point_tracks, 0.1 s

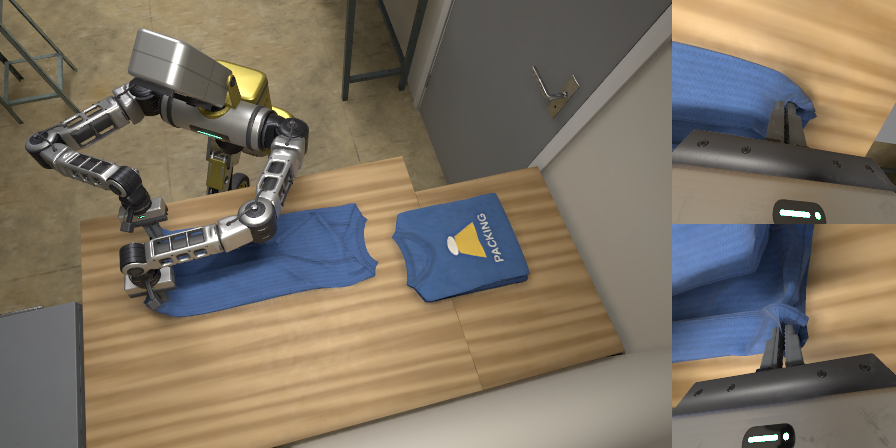R -499 37 1210, 10 68 73, -97 23 -9, 6. L -461 197 1149, -3 56 83, -97 18 -16, 3. Base. Camera 1223, 3 -38 -93
0: (139.0, 206.0, 1.123)
1: (161.8, 235.3, 1.211)
2: (152.6, 237.4, 1.209)
10: (146.8, 276.2, 1.049)
11: (157.3, 297.7, 1.147)
12: (166.3, 295.9, 1.150)
base: (0.000, 0.000, 0.000)

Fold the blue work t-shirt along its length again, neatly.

0: (139.7, 203.8, 1.113)
1: (162.4, 233.4, 1.201)
2: (154.0, 235.4, 1.199)
10: (148.3, 274.4, 1.039)
11: (158.2, 296.3, 1.136)
12: (167.3, 294.5, 1.140)
